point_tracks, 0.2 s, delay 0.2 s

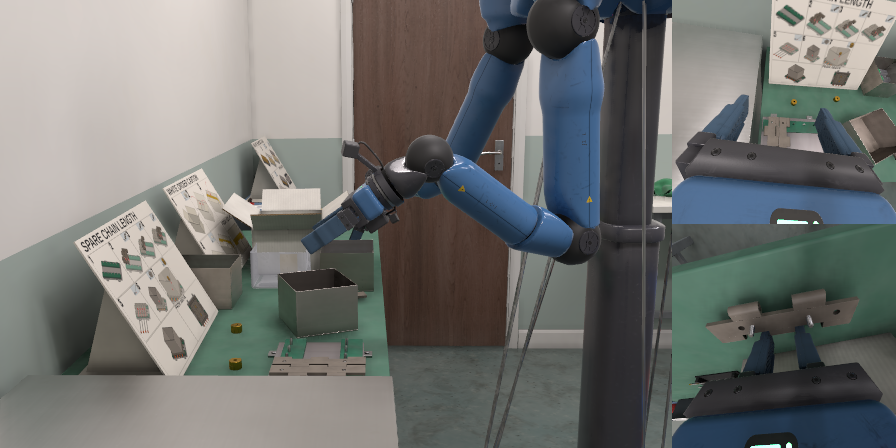R 46 72 2104, -35 92 20, -4 19 -98, 31. L -31 20 1165, -80 55 23, 14 -20 97, 94. Base. Camera 512, -1 -98 -19
0: (364.7, 210.0, 2.080)
1: (350.7, 245.1, 2.129)
2: (350.3, 249.0, 2.079)
10: (375.4, 194.5, 1.137)
11: (322.0, 228.2, 1.220)
12: (310.2, 242.9, 1.110)
base: (0.000, 0.000, 0.000)

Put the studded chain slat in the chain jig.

0: (375.4, 192.9, 2.046)
1: (360.8, 230.0, 2.079)
2: (360.8, 231.4, 2.059)
10: (375.6, 194.5, 1.137)
11: (322.1, 228.2, 1.220)
12: (310.4, 242.9, 1.109)
